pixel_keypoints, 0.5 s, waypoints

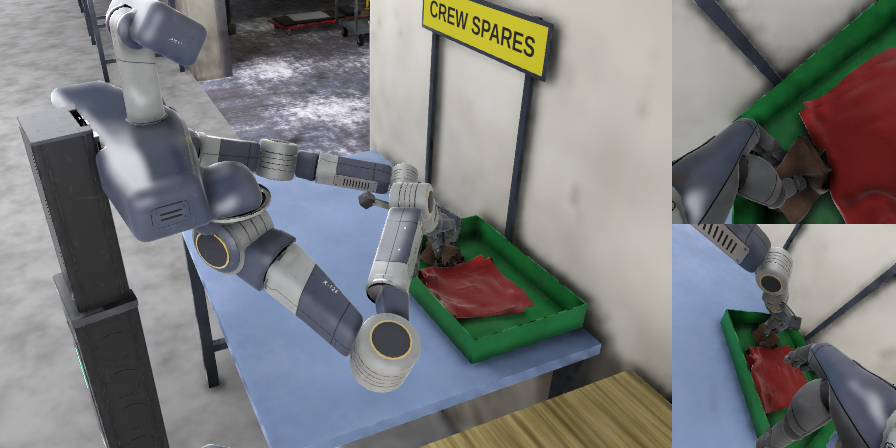R 184 64 1333, 7 81 58, 45 -54 71, 96, tips 15 -12 123, 21 106 124, 4 106 125, -13 107 122, -28 101 104. L 273 65 1616, 3 86 51, -92 22 -31, 13, tips 24 -23 125, 22 -53 126, 5 -49 126, -13 -48 122, -27 -49 109. Base. Camera 1724, -2 -86 -51

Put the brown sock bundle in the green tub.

R588473500577569500597521500t500501501i500500500m500499501r500500500l500503499 L610477501589546495624532508t489527497i499458497m499458498r500458500l499459500 B500500500
